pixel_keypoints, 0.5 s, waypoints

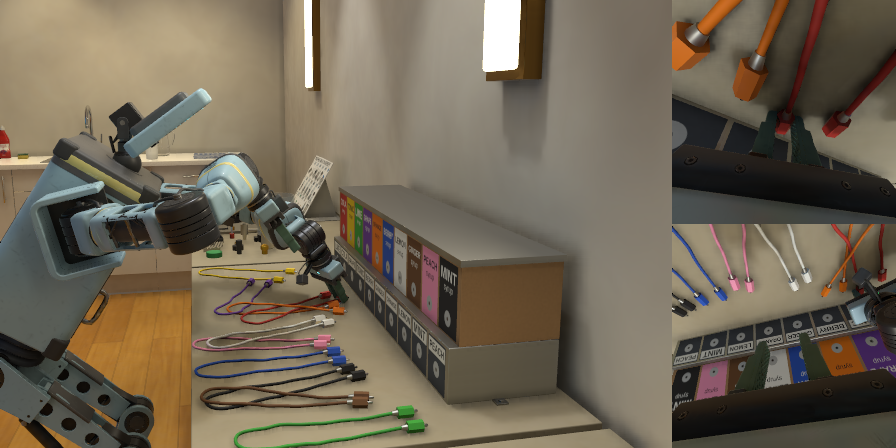R -101 47 1558, 57 78 28, -21 -18 96, 38. L 12 201 1850, 41 80 44, -58 -15 80, 19. Base. Camera 557, -1 -98 -19

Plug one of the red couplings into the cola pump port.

R425468500 L482527506498576502503578510 B500500500
